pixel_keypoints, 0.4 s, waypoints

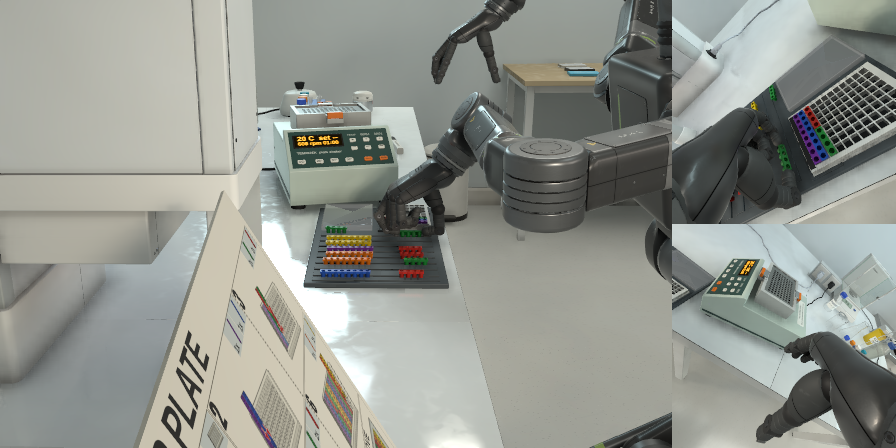R 268 -300 1618, 1 95 31, -100 0 5, 96, tips 15 -12 123, 21 106 124, 4 106 125, -13 107 122, -28 104 102. L 120 24 1288, 1 95 31, 100 0 -4, 21, tips 16 -21 106, 17 -70 107, 6 -43 74, -10 -41 65, -21 -39 60. Base. Camera 1280, -1 -95 -31

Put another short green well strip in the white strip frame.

R631191500t500500500 L574401495584507498562507498t500500500i500503500m500500496r500500497l500499497 B500500500
